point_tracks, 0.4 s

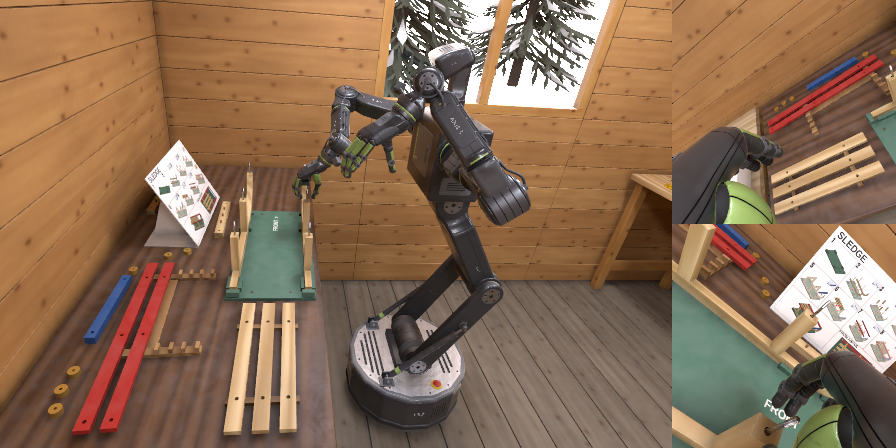R -107 -106 1503, -10 87 49, -99 -2 -15, 32, tips 15 23 125, 23 70 125, 6 70 125, -10 40 66, -21 39 59. L 78 -128 954, -8 87 48, 96 -6 28, 96, tips 15 12 123, 21 -106 124, 4 -106 125, -13 -107 122, -28 -104 102. Base. Camera 831, 7 -87 -48
0: (307.9, 163.8, 1.444)
1: (312.9, 194.5, 1.507)
2: (298.8, 194.1, 1.499)
3: (0.015, 0.023, 0.125)
4: (0.023, 0.070, 0.125)
5: (0.006, 0.070, 0.125)
6: (-0.010, 0.040, 0.066)
7: (-0.021, 0.039, 0.059)
10: (375.0, 116.9, 0.896)
11: (391.2, 167.5, 0.970)
12: (344.7, 168.8, 0.938)
13: (0.015, 0.012, 0.123)
14: (0.021, -0.106, 0.124)
15: (0.004, -0.106, 0.125)
16: (-0.013, -0.107, 0.122)
17: (-0.028, -0.104, 0.102)
base: (0.000, 0.000, 0.000)

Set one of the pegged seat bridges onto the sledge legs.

0: (308.0, 142.5, 1.407)
1: (313.8, 174.9, 1.469)
2: (299.4, 174.7, 1.462)
3: (0.015, 0.024, 0.125)
4: (0.023, 0.070, 0.126)
6: (-0.010, 0.040, 0.065)
7: (-0.021, 0.039, 0.060)
10: (375.1, 116.9, 0.896)
11: (391.3, 167.6, 0.970)
12: (344.7, 168.8, 0.938)
